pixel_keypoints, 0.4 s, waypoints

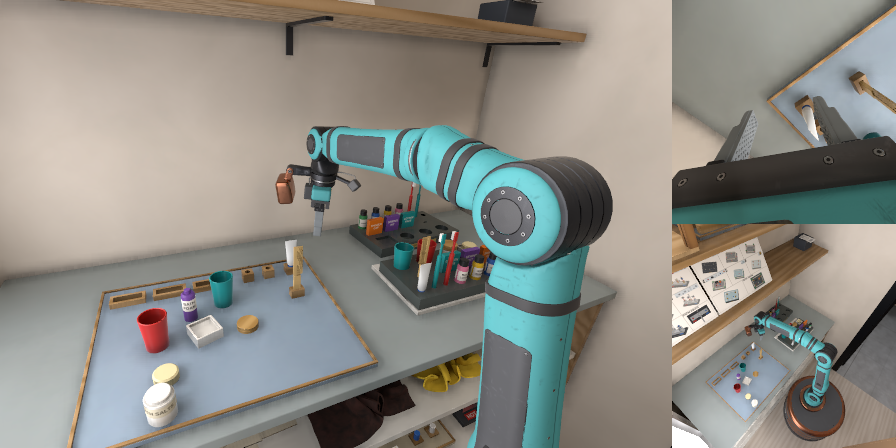R -48 3 971, -12 90 43, -2 43 -90, 68. Camera 557, 5 -91 -42

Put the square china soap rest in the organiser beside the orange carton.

R447467381451522393434546389
